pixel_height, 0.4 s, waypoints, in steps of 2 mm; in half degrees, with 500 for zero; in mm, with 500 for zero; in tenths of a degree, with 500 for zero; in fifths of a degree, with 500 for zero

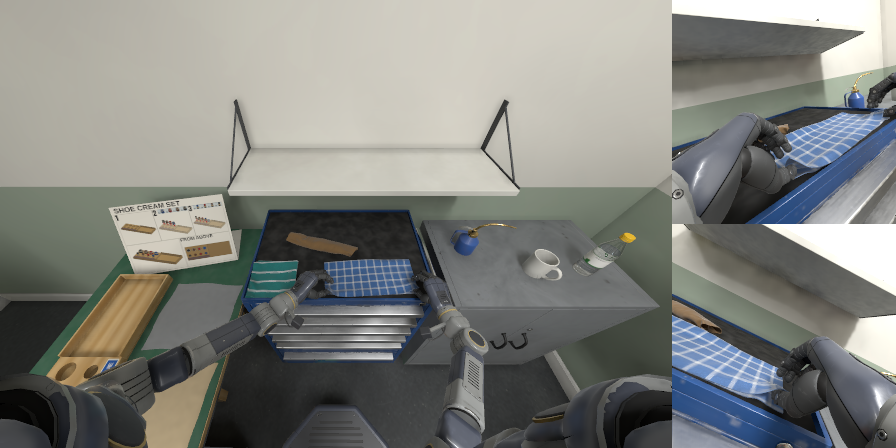R 277 708 395, -26 72 65, 1 -67 74, 17, tips 15 31 124, 21 63 125, 4 63 125, -12 60 121, -28 64 109. L -27 708 387, 67 69 29, -25 57 -79, 17, tips 15 -31 124, 21 -64 125, 4 -62 125, -13 -62 122, -28 -63 109. Base. Head 0 46. Camera 1698, 0 72 70, 100 0 0

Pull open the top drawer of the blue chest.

R415283495500500500499t500500500i500500500m500499501r500503500l500501500 L327285495500500500499t500500500i500501500m500500500r500499499l501499500 B500500500
